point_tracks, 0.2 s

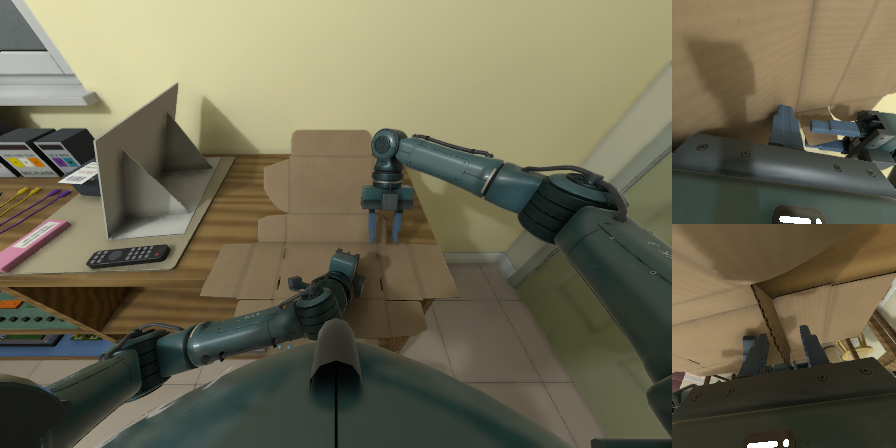R 114 30 540, 0 95 32, 100 0 -1, 44. L 40 91 536, 32 -22 92, 18 -94 -28, 0. Base. Head 0 45. Camera 1260, 0 -71 -71
0: (385.9, 185.6, 0.502)
1: (369.0, 235.4, 0.541)
2: (395.6, 235.5, 0.540)
10: (336.3, 284.8, 0.425)
11: (352.8, 257.4, 0.533)
12: (351.1, 264.8, 0.539)
base: (0.000, 0.000, 0.000)
head: (0.001, 0.786)

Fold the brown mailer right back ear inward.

0: (385.0, 187.8, 0.510)
1: (376.7, 237.1, 0.546)
2: (386.5, 237.2, 0.545)
10: (333.9, 281.9, 0.417)
11: (352.0, 255.9, 0.526)
12: (350.1, 263.5, 0.531)
